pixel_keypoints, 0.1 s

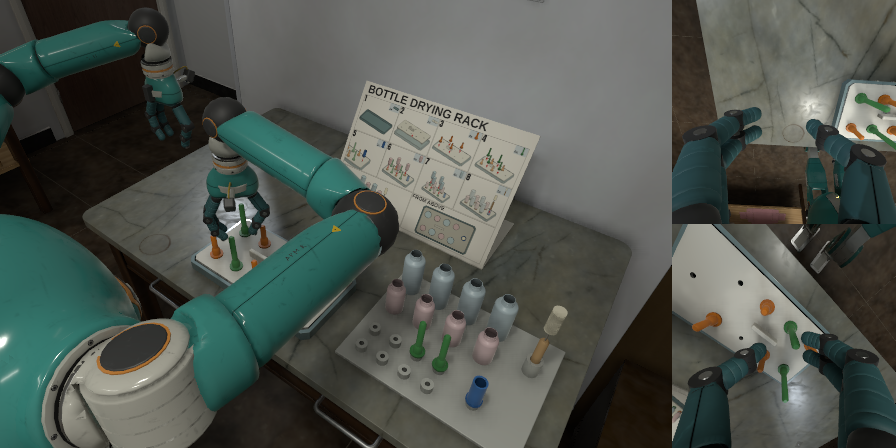R -190 10 913, -5 76 65, -99 6 -15, 39, tips 0 -28 145, 12 27 146, -12 29 147. L -358 -194 1045, -2 75 66, 81 40 -43, 49, tips 0 33 145, 12 -33 146, -12 -33 147. Base. Camera 1508, 1 -75 -66

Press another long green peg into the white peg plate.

R418435469439512472404514471t500499500i500502500m500501500 L327293500350377498328360501t500500500i500500500m500500500 B500500500
